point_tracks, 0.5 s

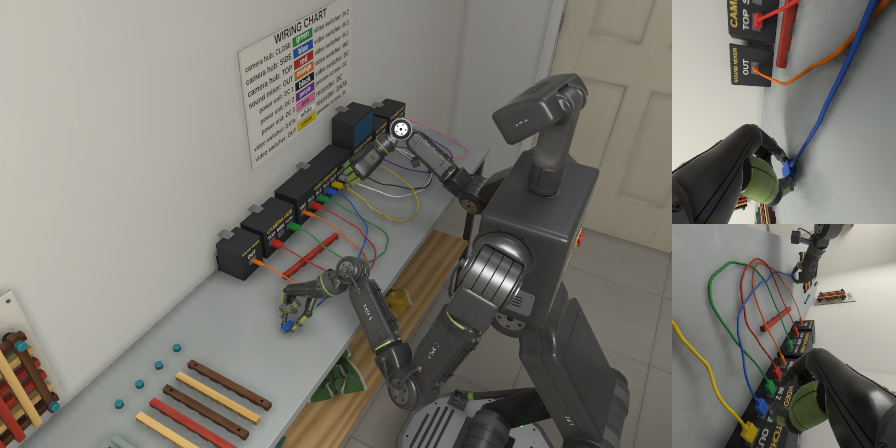R 42 -130 1715, -55 39 74, -49 57 -66, 15, tips 15 26 124, 16 68 125, 6 43 74, -10 40 66, -21 39 60. L -117 248 1392, -42 90 5, 78 39 -50, 6, tips 15 -32 124, 16 -61 126, 7 -44 64, -9 -41 57, -22 -41 52. Base. Camera 1911, -1 -78 -62
0: (372.4, 162.1, 1.626)
1: (351.5, 177.5, 1.726)
2: (346.1, 183.4, 1.703)
3: (0.015, 0.026, 0.124)
4: (0.016, 0.068, 0.125)
5: (0.006, 0.043, 0.074)
6: (-0.010, 0.040, 0.066)
7: (-0.021, 0.039, 0.060)
10: (308.3, 279.4, 1.386)
11: (291.8, 325.4, 1.386)
12: (284.2, 320.4, 1.399)
13: (0.015, -0.032, 0.124)
14: (0.016, -0.061, 0.126)
15: (0.007, -0.044, 0.064)
16: (-0.009, -0.041, 0.057)
17: (-0.022, -0.041, 0.052)
base: (0.000, 0.000, 0.000)

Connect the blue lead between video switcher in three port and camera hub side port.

0: (372.4, 162.1, 1.627)
1: (351.4, 177.6, 1.727)
2: (346.1, 183.4, 1.704)
5: (0.006, 0.044, 0.074)
6: (-0.010, 0.040, 0.065)
10: (308.3, 267.9, 1.360)
11: (290.1, 314.0, 1.362)
12: (284.3, 310.0, 1.373)
13: (0.017, -0.045, 0.120)
14: (0.018, -0.046, 0.121)
15: (0.007, -0.045, 0.063)
16: (-0.010, -0.043, 0.056)
17: (-0.021, -0.041, 0.051)
